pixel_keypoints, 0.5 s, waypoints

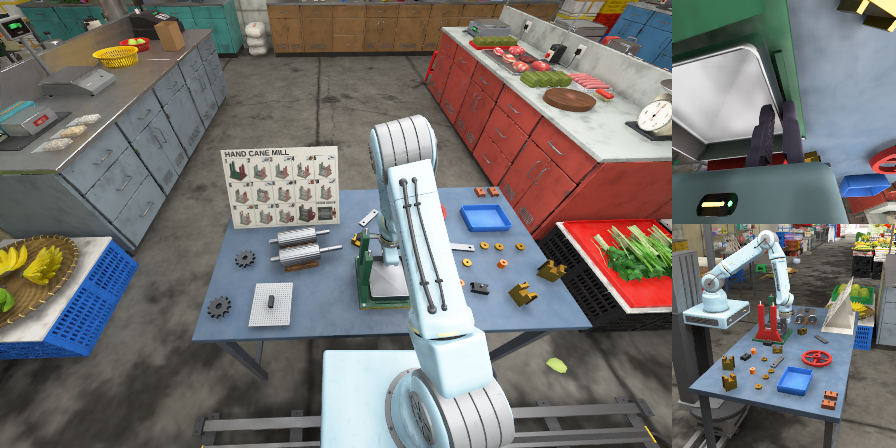R 169 110 875, 0 65 76, -4 -76 65, 11. Base. Head 0 49. Camera 779, 0 -65 -76

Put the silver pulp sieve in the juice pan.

R564449307557504318555486338 B500500500
